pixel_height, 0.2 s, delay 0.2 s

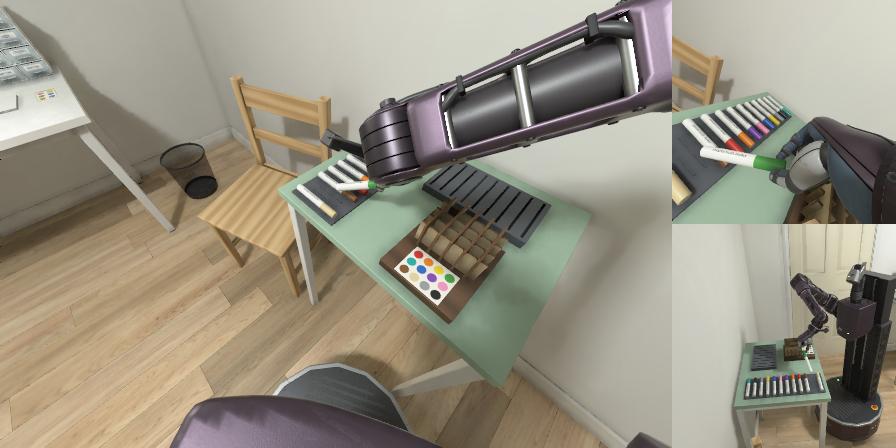R 87 294 324, -9 97 21, 56 -13 82, 4, tips 12 27 104, 15 50 106, 5 38 53, -8 34 48, -18 34 44. Base. Camera 410, 0 79 61, 100 0 0

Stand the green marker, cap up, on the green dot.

R450160191475477447496t503515495i502485494m500500500r499501499l500500500 B500500500
